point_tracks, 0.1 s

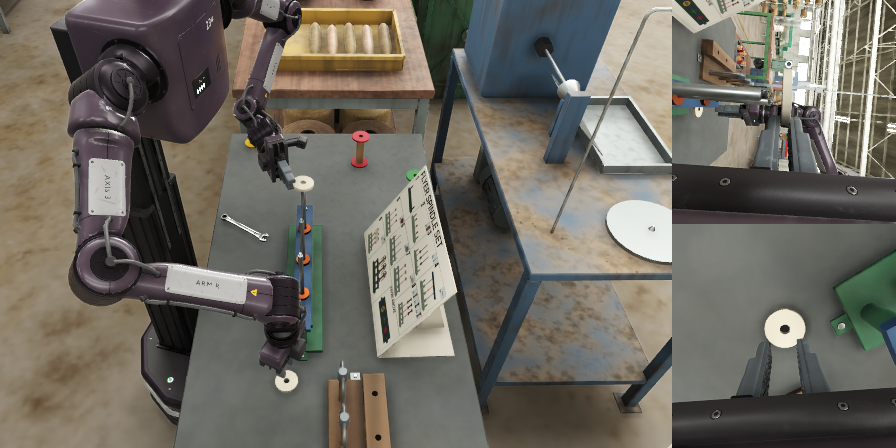R -109 303 1169, -3 69 72, 43 -64 63, 24. L -109 -101 1308, 40 66 -64, 2 -70 -71, 7. Base. Camera 1124, 2 -70 -72
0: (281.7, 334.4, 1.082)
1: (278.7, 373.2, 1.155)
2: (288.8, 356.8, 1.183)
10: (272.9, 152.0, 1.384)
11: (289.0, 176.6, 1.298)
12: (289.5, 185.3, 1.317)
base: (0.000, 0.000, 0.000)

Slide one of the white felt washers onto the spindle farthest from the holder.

0: (281.7, 334.5, 1.082)
1: (278.7, 373.2, 1.155)
2: (288.7, 356.8, 1.183)
10: (272.9, 153.8, 1.389)
11: (288.9, 178.9, 1.304)
12: (289.4, 186.6, 1.322)
